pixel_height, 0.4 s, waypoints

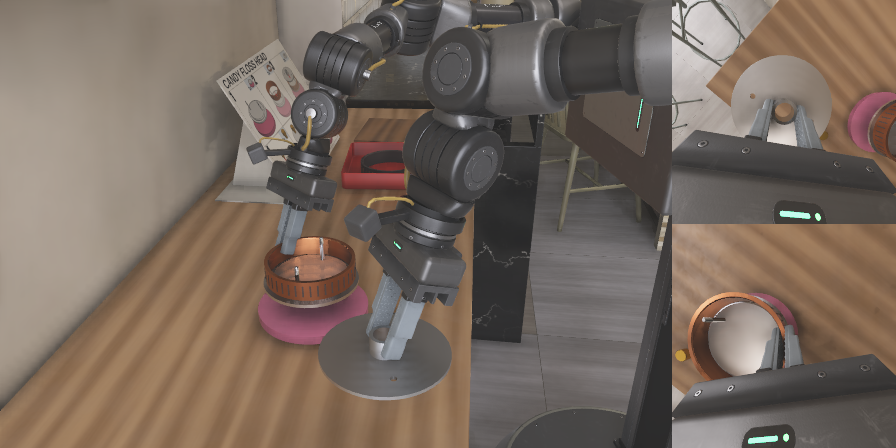R -101 469 861, -31 92 -24, -63 0 78, 5. L 34 414 546, -33 94 -12, -34 0 94, 31. Base. Camera 562, -2 45 89, 100 5 0

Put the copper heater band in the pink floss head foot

R285247088500500500514 L385335149500500500469 B500500500
